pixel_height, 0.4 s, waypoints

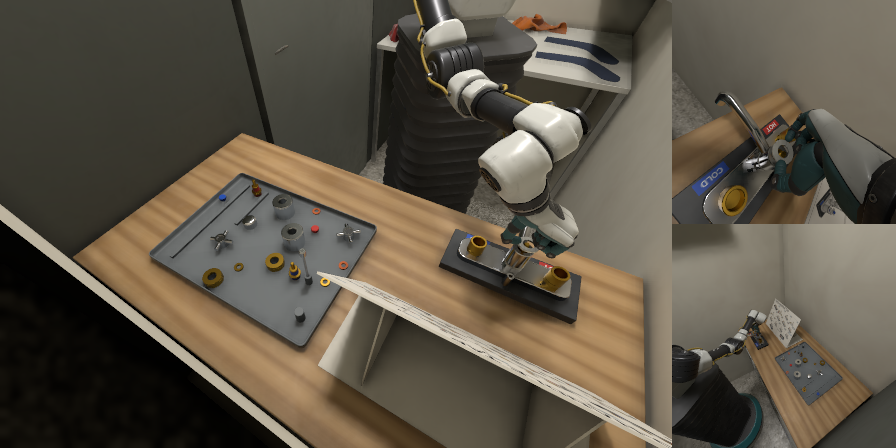R 346 486 343, 0 100 0, 98 0 -19, 19, tips 16 23 107, 17 69 108, 6 44 64, -10 43 57, -22 41 52. Base. Camera 589, -3 76 65, 100 4 0

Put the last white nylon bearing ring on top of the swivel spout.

R526246102500500500485t501503498i501495499m500500500r500499500l500500500 B500500499
